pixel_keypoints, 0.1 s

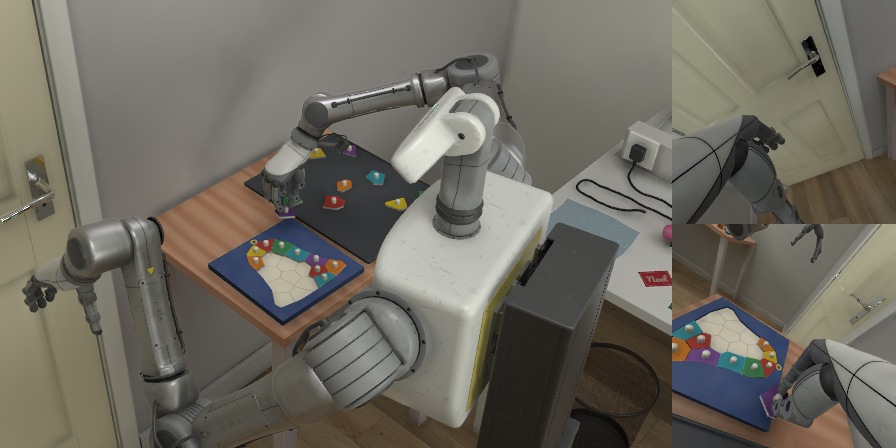R -115 -41 2055, -3 77 64, -79 37 -49, 1, tips 16 36 134, 17 61 136, 7 47 77, -11 44 68. L -450 149 1564, -3 78 63, 86 34 -38, 104, tips 9 10 133, 25 -112 135, 6 -113 135, -11 -113 131. Base. Camera 1341, 3 -77 -63

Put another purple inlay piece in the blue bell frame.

R444417489446480489442485489t501504499i500497499m500500500r500500500 L226550500265649500211608500 B500500500
